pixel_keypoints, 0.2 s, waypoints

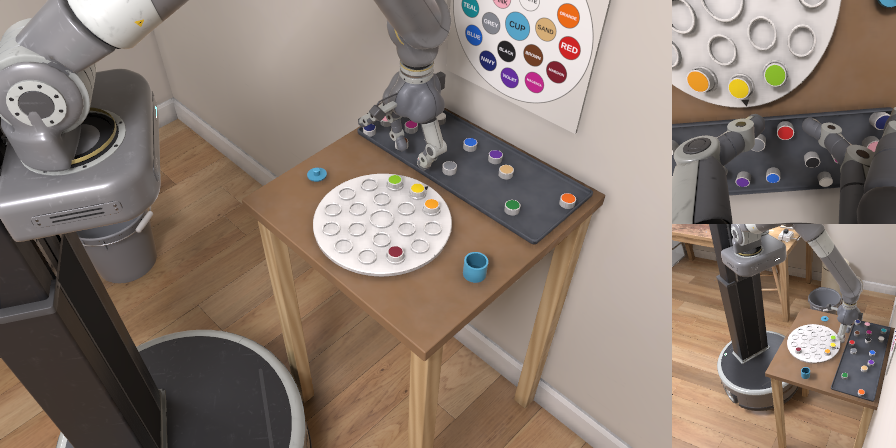R 151 -145 1264, 5 68 74, -57 -59 58, 45, tips 0 -35 175, 30 123 159, 0 33 178, -30 123 158. Base. Camera 1687, -7 -69 -72

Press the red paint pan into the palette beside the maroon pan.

R587308514596397512573369514t500499500i500502498m500500500r500501499 B500500500
